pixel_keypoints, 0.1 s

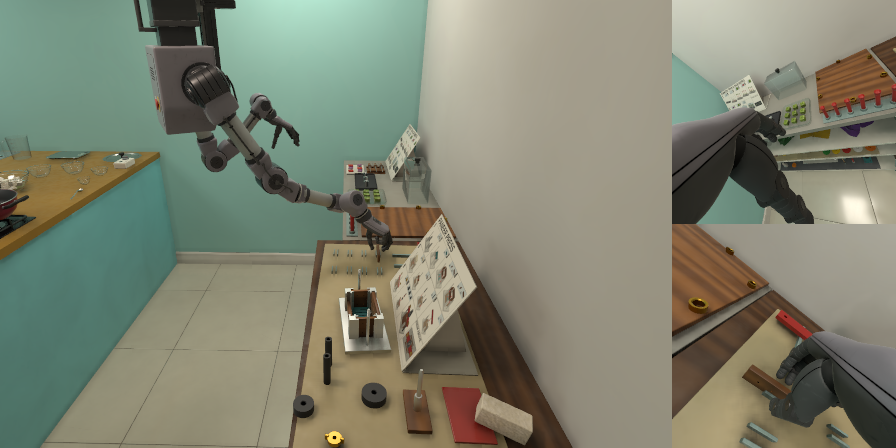R 164 90 1601, 0 91 42, 100 2 -4, 27, tips 15 26 124, 22 68 125, 5 67 125, -11 40 66, -27 38 59. L -234 -366 1893, 0 91 41, -89 19 -42, 96, tips 15 12 123, 26 -105 124, 5 -106 125, -16 -106 122, -40 -102 103. Base. Camera 788, 0 -91 -41

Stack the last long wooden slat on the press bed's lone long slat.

R542493501534534501549535501t500499500i500500500m500500500r500500499l500500500 L448341500437383500460379500t500500500 B500500500
